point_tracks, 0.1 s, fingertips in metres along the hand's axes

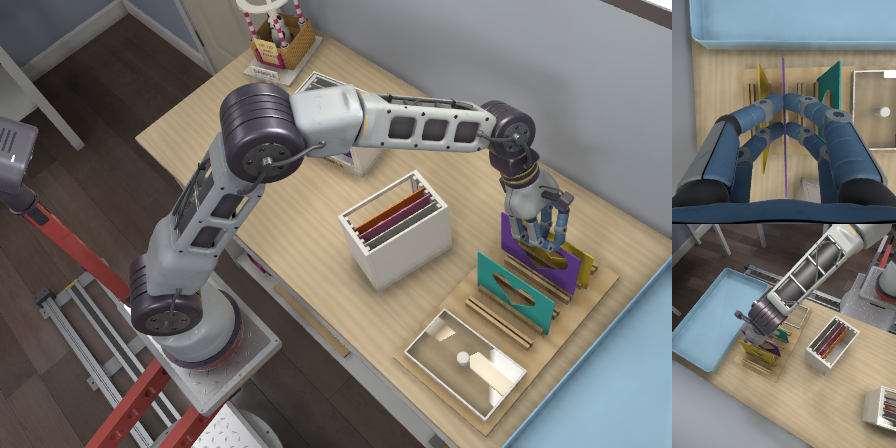R 377 26 1107, 47 69 55, -69 67 -25, 0, tips 18 -6 146, 18 6 145, -18 8 146, -18 -6 146. Base. Camera 1195, -21 -52 -83
0: (526.6, 188.9, 1.041)
1: (550.3, 233.6, 1.110)
2: (543.4, 241.2, 1.105)
3 thumb: (0.018, -0.006, 0.146)
4 index: (0.018, 0.006, 0.145)
5 middle: (-0.018, 0.008, 0.146)
6 ring: (-0.018, -0.006, 0.146)
base: (0.000, 0.000, 0.000)

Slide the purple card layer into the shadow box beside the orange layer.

0: (518.6, 166.7, 1.009)
1: (543.4, 214.1, 1.078)
2: (536.4, 222.0, 1.073)
3 thumb: (0.018, -0.005, 0.145)
4 index: (0.018, 0.004, 0.145)
5 middle: (-0.018, 0.003, 0.145)
6 ring: (-0.018, -0.002, 0.145)
